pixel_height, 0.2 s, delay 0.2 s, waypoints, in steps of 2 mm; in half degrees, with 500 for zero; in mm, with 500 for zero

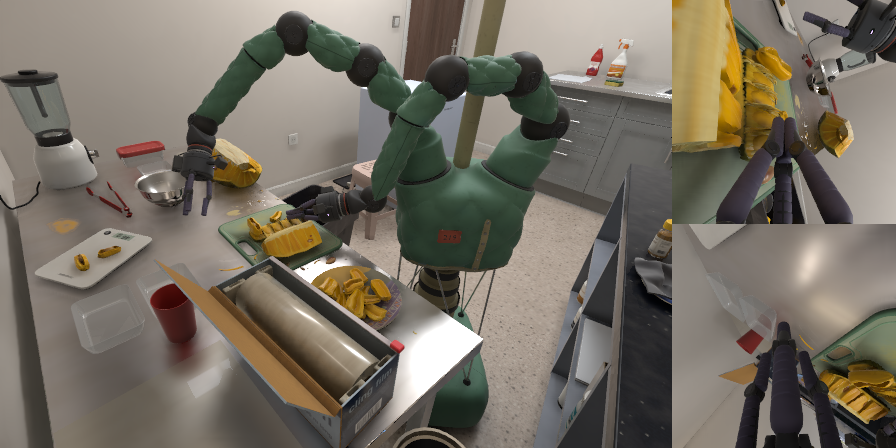R -366 470 822, -1 71 -71, 1 71 71, 42. L -123 530 905, -96 28 9, -28 -96 2, 2. Camera 1381, 1 53 85, 100 -2 0

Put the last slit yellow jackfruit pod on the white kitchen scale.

R226206451497458498500 L290214425499500501499
